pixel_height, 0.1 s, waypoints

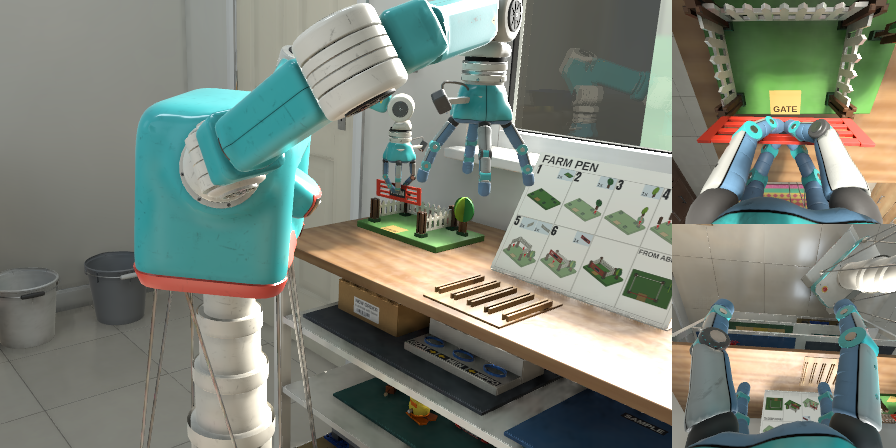R 197 187 936, 0 100 0, 4 0 100, 126, tips 0 -73 123, 72 0 123, 0 72 123, -72 0 123. L 174 396 1790, 1 100 2, 99 -1 -12, 3, tips 0 9 122, 8 0 123, 0 -8 123, -8 0 122. Base. Camera 524, 1 27 96, 100 -2 0

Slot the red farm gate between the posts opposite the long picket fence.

R474176337 L397195109500499501497t501486492i477500484m502524483r521499486 B500500500
